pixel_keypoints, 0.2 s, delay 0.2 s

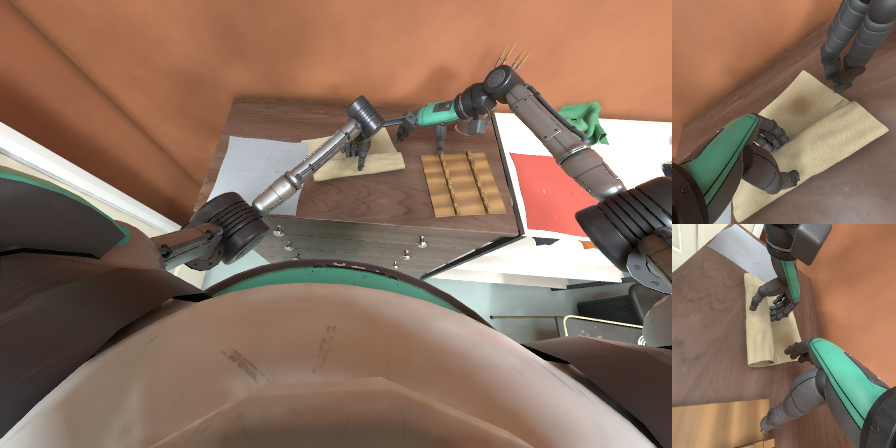R 238 -227 640, 2 39 92, -91 -38 18, 96, tips 15 -12 123, 21 106 124, 4 106 126, -13 107 122, -28 104 102. L 67 -193 669, 3 55 83, 12 82 -55, 45, tips 15 -17 125, 21 -77 126, 4 -76 126, -13 -76 122, -27 -79 109. Base. Head 9 66. Camera 720, 0 -38 -92

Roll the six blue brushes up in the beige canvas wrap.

R598326500t500500500i500500500m500500500r500500500l500500501 L524343482522406499519386486t500500500i500500499m500500500r500500500l500500500 B500500500 E499500
